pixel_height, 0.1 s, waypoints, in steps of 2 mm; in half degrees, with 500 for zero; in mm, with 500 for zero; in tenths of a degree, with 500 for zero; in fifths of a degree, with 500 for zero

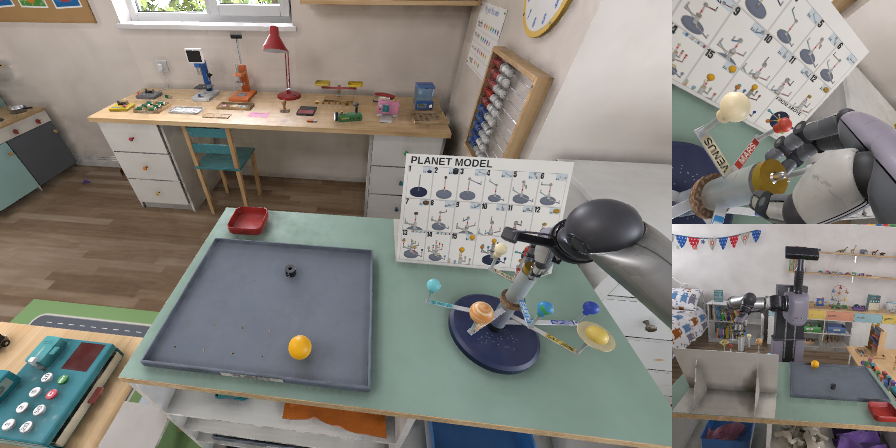R 357 413 354, 0 100 0, 52 0 86, 22, tips 12 21 104, 21 56 105, 5 56 105, -8 35 47. Base. Head -8 41. Camera 1441, 0 66 76, 100 0 0

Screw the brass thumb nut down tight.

R533267514500452500506t500496500i500504500m500504500r500500501 B501500500
